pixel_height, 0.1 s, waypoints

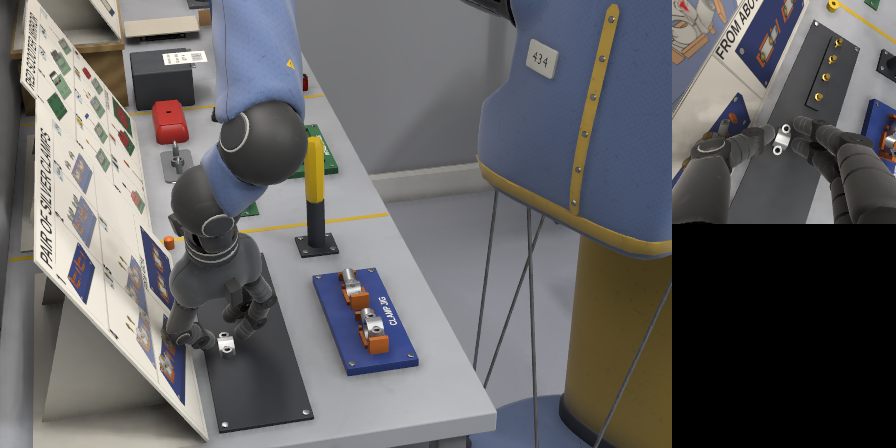R -157 777 1124, -5 91 42, 83 -20 52, 22, tips 0 -23 177, 15 21 178, -15 21 178. Base. Camera 813, -1 49 87, 100 2 0

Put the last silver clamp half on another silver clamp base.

R221331030499500501499t500500500i500499500m500500500 B500500500
